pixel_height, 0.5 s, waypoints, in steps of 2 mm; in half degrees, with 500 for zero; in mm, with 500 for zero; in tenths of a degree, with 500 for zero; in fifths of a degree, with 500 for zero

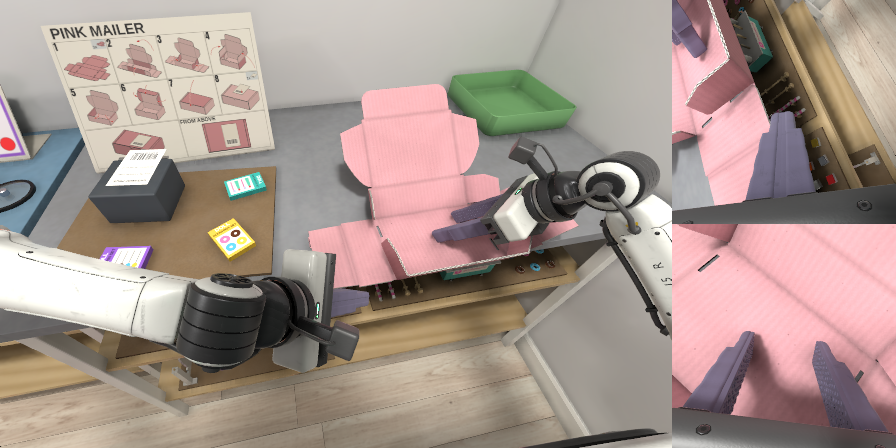R 221 439 383, -43 80 43, 70 -1 71, 59. L 36 434 226, 51 73 45, -9 57 -82, 0. Base. Head -9 49. Camera 1259, 0 75 66, 100 0 0

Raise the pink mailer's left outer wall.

R446229404498499499501 L365308390509508511501 B500500500
